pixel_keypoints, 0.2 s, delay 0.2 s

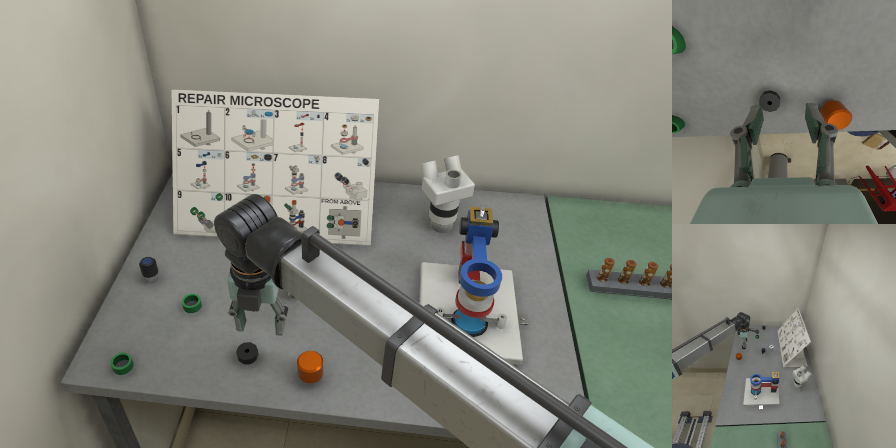R -127 167 1018, 0 73 69, 99 9 -9, 55. Base. Camera 891, 1 -74 -67

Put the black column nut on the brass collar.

R402604516387668513431676514
